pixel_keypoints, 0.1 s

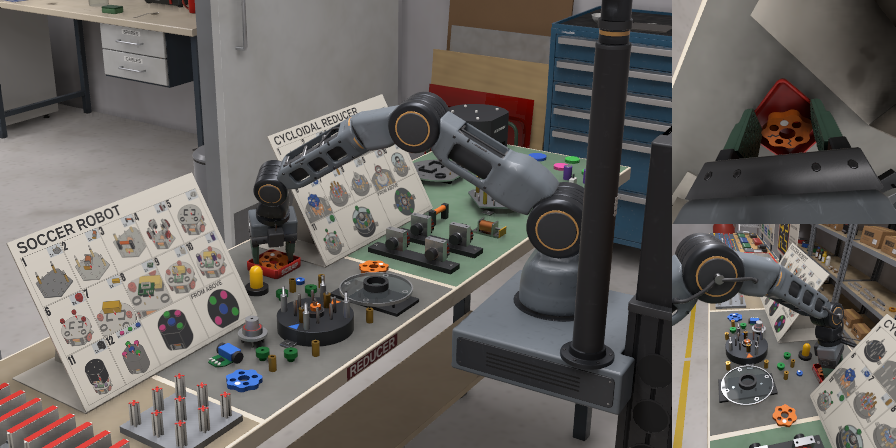R -135 61 2182, -5 76 65, 98 -10 19, 61. Base. Camera 899, -2 -93 -37

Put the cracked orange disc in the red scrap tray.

R436476500414545499459538501 B500500500
